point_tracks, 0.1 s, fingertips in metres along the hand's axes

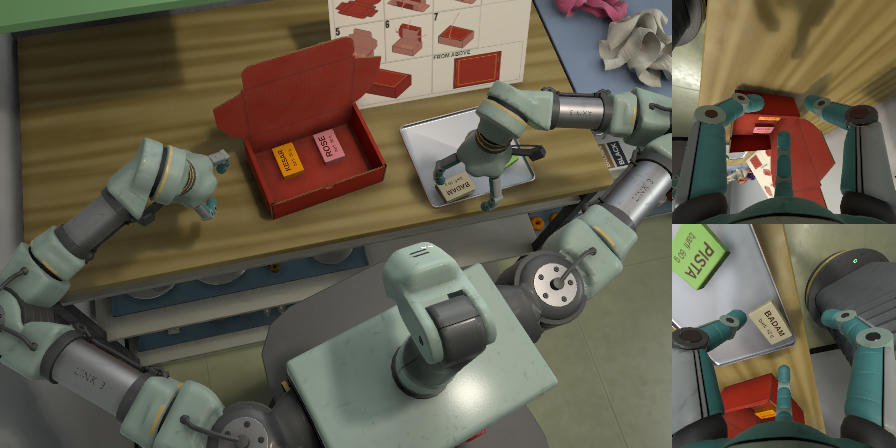R 255 -82 1178, -4 40 91, -54 76 -36, 93, tips 0 -55 147, 47 27 147, -47 27 147. L -227 -72 1089, 8 0 100, -96 -27 8, 53, tips 0 35 147, 30 -17 146, -30 -17 146. Base. Camera 1116, 4 -40 -91
0: (486.1, 147.5, 1.068)
1: (482.9, 158.3, 1.198)
2: (455.3, 202.3, 1.158)
3 thumb: (0.000, -0.055, 0.147)
4 index: (0.047, 0.027, 0.147)
5 middle: (-0.047, 0.027, 0.147)
10: (182.7, 176.8, 0.969)
11: (185.6, 176.1, 1.092)
12: (224.9, 187.3, 1.086)
13 thumb: (0.000, 0.035, 0.147)
14 index: (0.030, -0.017, 0.146)
15 middle: (-0.030, -0.017, 0.146)
base: (0.000, 0.000, 0.000)

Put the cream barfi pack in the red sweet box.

0: (484.3, 152.6, 1.081)
1: (481.5, 162.7, 1.211)
2: (453.8, 206.5, 1.171)
4 index: (0.048, 0.027, 0.147)
5 middle: (-0.047, 0.028, 0.147)
10: (182.9, 176.8, 0.969)
11: (185.6, 176.1, 1.092)
12: (225.0, 187.4, 1.086)
15 middle: (-0.030, -0.018, 0.146)
